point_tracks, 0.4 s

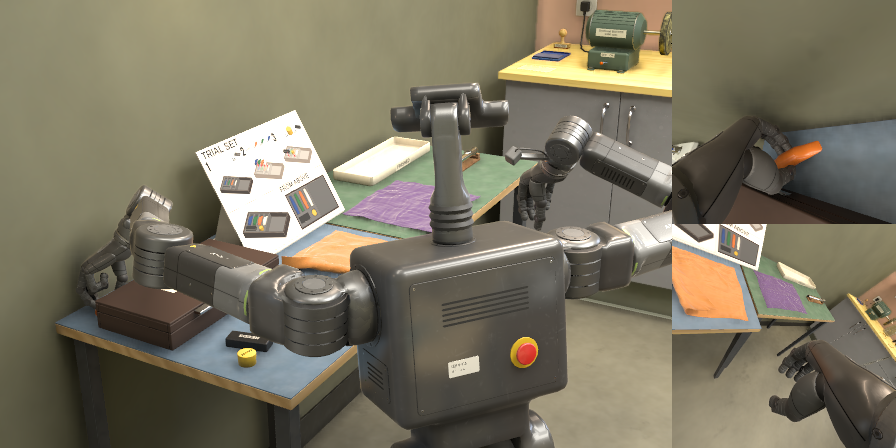R 399 -11 1887, 3 93 38, -21 -36 91, 36, tips 15 21 125, 21 72 125, 4 73 125, -12 73 122, -27 75 109. L -467 157 1887, 3 97 24, 100 -3 2, 19, tips 16 -31 124, 24 -64 125, 7 -67 124, -10 -40 59, -21 -40 53. Base. Camera 862, -2 -93 -37
0: (534.9, 161.5, 1.842)
1: (537.3, 222.7, 1.862)
2: (526.1, 212.8, 1.913)
3: (0.015, 0.021, 0.125)
4: (0.021, 0.072, 0.125)
5: (0.004, 0.073, 0.125)
6: (-0.012, 0.073, 0.122)
7: (-0.027, 0.075, 0.109)
10: (100.0, 243.3, 1.858)
11: (114.9, 300.0, 1.888)
12: (95.5, 300.6, 1.887)
13: (0.016, -0.031, 0.124)
14: (0.024, -0.064, 0.125)
15: (0.007, -0.067, 0.124)
16: (-0.010, -0.040, 0.059)
17: (-0.021, -0.040, 0.053)
base: (0.000, 0.000, 0.000)

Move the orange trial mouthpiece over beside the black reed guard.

0: (535.0, 161.5, 1.842)
1: (537.3, 222.7, 1.862)
2: (526.1, 212.8, 1.913)
4: (0.021, 0.071, 0.125)
10: (97.9, 220.4, 1.839)
11: (109.3, 278.1, 1.869)
12: (97.1, 278.5, 1.868)
13: (0.019, -0.066, 0.107)
14: (0.021, -0.046, 0.118)
15: (0.005, -0.048, 0.116)
16: (-0.010, -0.042, 0.056)
17: (-0.022, -0.041, 0.051)
